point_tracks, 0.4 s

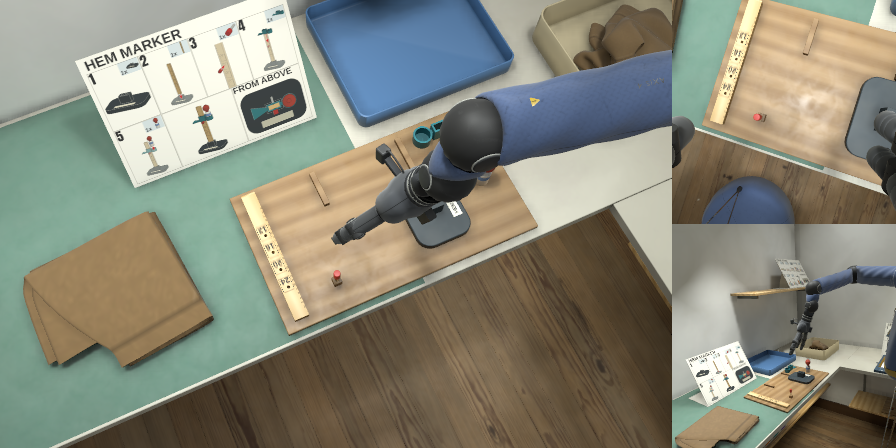R 72 -22 1255, -30 17 94, 78 -53 34, 139, tips 0 -82 176, 15 80 178, -15 80 178. Base. Camera 1441, 0 -38 -92
0: (406.1, 194.8, 1.143)
1: (341.3, 234.9, 1.228)
2: (413.4, 185.3, 1.283)
3: (0.000, -0.082, 0.176)
4: (0.015, 0.080, 0.178)
5: (-0.015, 0.080, 0.178)
base: (0.000, 0.000, 0.000)

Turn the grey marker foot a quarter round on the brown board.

0: (425.4, 176.0, 1.239)
1: (370.4, 218.1, 1.332)
2: (443.2, 178.2, 1.375)
